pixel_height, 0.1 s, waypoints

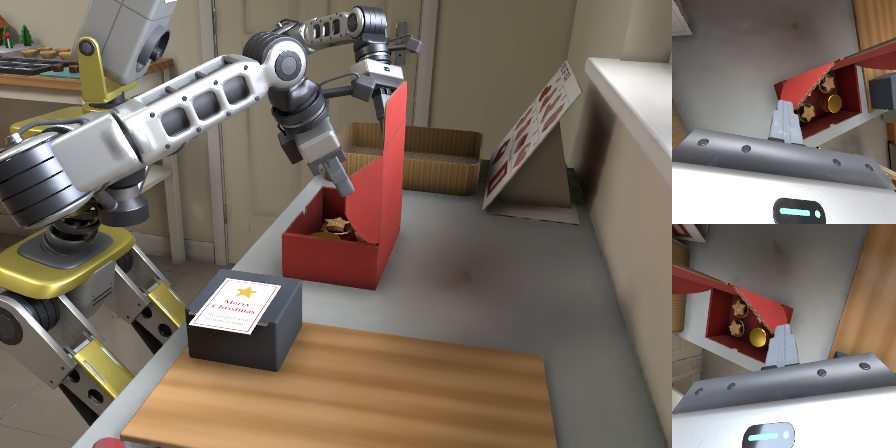R 18 290 795, 42 85 31, 22 24 -95, 0. L 104 290 1120, 20 85 -48, -67 -24 -71, 0. Base. Camera 480, 1 40 92, 100 -2 0

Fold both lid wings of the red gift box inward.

R341180189512507513500 L379130189497492517500 B500500500
